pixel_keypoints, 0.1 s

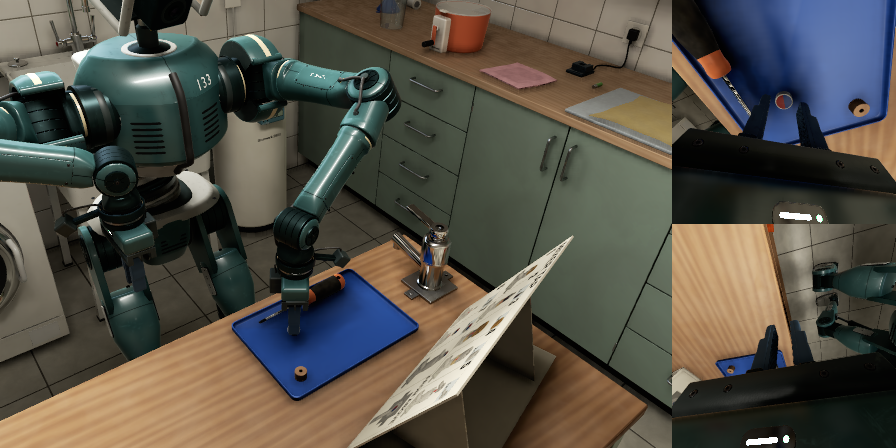R -337 94 987, -4 82 57, -62 -47 63, 18. L -79 180 1103, -6 82 56, 6 57 -82, 36. Base. Camera 821, 5 -82 -57

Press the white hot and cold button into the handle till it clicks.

R289493500305590500296572500 L459570503
